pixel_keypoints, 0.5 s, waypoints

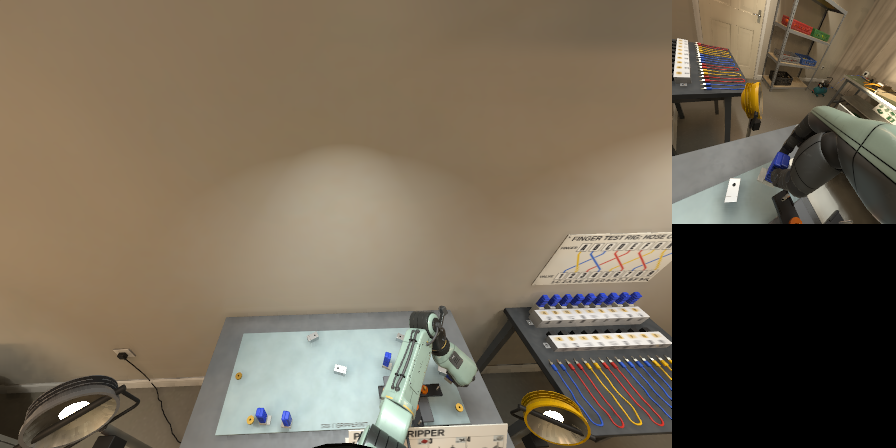R 398 488 810, 18 67 72, 69 44 -58, 10, tips 19 36 148, 22 75 150, 8 55 76, -14 51 67. Base. Camera 1070, 0 -80 -60

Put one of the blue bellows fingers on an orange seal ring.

R610692480598703481605707494t502516495i502484495m500500500r500500500 B500500500
